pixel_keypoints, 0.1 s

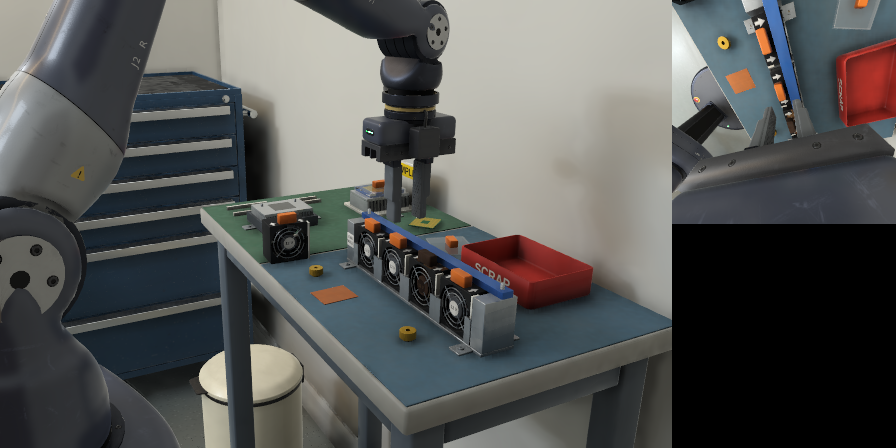R 91 -18 872, 0 95 32, 89 -14 43, 27. Base. Camera 382, 0 -95 -32

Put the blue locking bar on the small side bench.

R592365494572506494603498494
